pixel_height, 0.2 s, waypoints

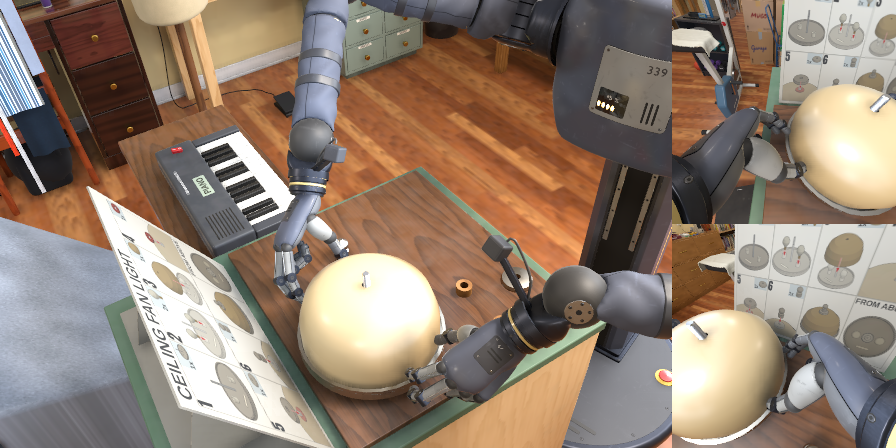R -87 707 645, 41 80 -43, -79 8 -61, 76, tips 12 2 124, 22 94 125, 7 92 125, -10 41 65, -22 39 59. L 66 712 482, -42 78 47, 68 -8 73, 57, tips 26 -13 125, 26 -79 126, 6 -92 125, -10 -40 66, -21 -39 60. Camera 778, -6 67 74, 100 9 0

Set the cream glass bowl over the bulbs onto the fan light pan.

R318273073499499500499t506499500i503495500m500500500r500499500l500500500 L437365068500500500502t505500499i499492500m500500500l500500500
